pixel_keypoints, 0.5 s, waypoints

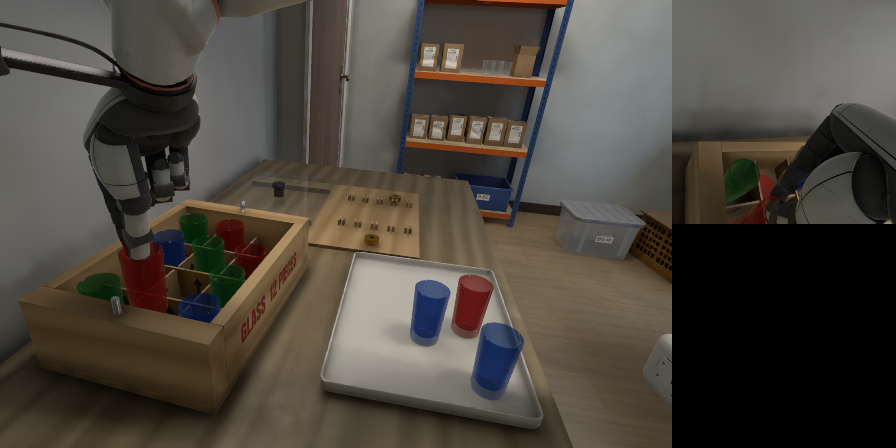R -232 24 462, -4 92 38, -62 -32 71, 0, tips 21 56 176, 23 75 178, 9 64 89, -14 61 80, -31 60 73. Base. Camera 376, 6 -90 -42

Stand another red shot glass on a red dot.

R293451556310596551306586550t502514495i503486494m500500500r500500500l501500500 B500500500
